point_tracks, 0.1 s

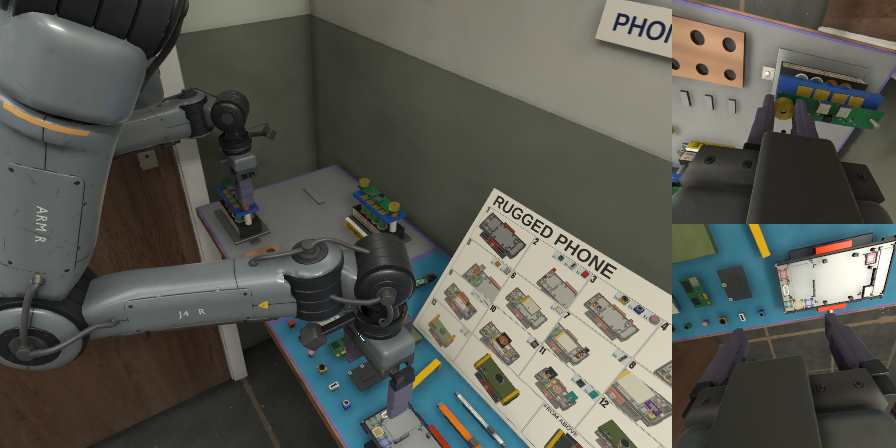R 55 220 655, 2 80 60, 51 51 -69, 94. L -210 -62 1055, 1 80 60, -53 -50 68, 24. Base. Camera 1497, -2 -80 -60
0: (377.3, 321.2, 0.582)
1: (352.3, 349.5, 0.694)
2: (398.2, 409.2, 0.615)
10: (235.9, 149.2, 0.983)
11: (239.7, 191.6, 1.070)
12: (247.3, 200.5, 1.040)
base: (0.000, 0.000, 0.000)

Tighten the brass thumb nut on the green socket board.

0: (377.2, 321.6, 0.582)
1: (352.3, 349.9, 0.694)
2: (398.2, 409.6, 0.615)
10: (236.0, 149.2, 0.983)
11: (240.5, 189.7, 1.077)
12: (245.9, 202.8, 1.032)
